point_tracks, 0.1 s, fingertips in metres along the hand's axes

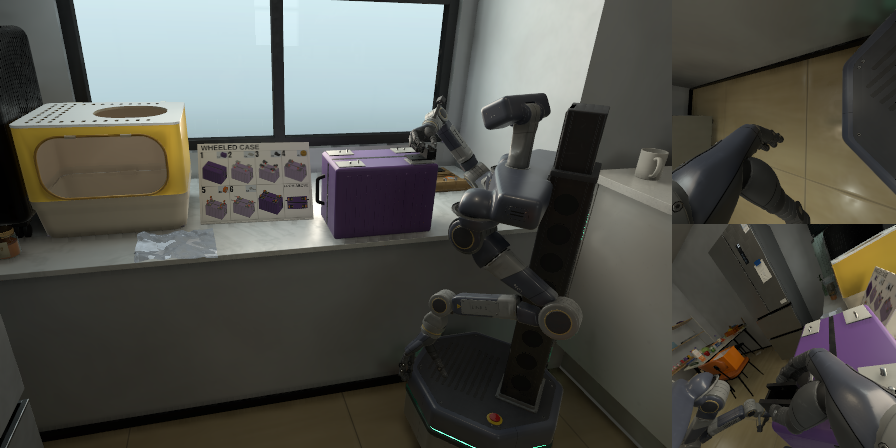R 320 -266 1608, 19 73 -66, -97 4 -24, 27, tips 15 25 124, 24 67 125, 6 67 125, -10 42 56, -22 41 51. L 267 447 1371, 22 97 -5, 80 -21 -56, 96, tips 15 12 123, 21 -106 124, 4 -106 125, -13 -107 122, -28 -104 102. Base. Camera 1392, 3 -91 -41
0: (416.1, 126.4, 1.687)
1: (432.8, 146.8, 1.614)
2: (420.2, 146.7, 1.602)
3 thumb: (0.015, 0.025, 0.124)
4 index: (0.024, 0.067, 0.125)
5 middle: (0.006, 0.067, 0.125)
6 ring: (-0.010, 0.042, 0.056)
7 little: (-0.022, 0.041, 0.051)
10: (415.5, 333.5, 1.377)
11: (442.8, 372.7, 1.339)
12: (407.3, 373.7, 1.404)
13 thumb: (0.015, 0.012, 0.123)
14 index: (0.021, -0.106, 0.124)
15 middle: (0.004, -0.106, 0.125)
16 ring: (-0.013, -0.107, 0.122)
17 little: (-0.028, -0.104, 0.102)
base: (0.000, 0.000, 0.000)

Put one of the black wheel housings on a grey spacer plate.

0: (415.9, 127.3, 1.688)
1: (430.7, 147.8, 1.613)
2: (422.0, 147.7, 1.606)
3 thumb: (0.018, 0.053, 0.115)
4 index: (0.022, 0.053, 0.121)
5 middle: (0.006, 0.054, 0.120)
7 little: (-0.021, 0.041, 0.051)
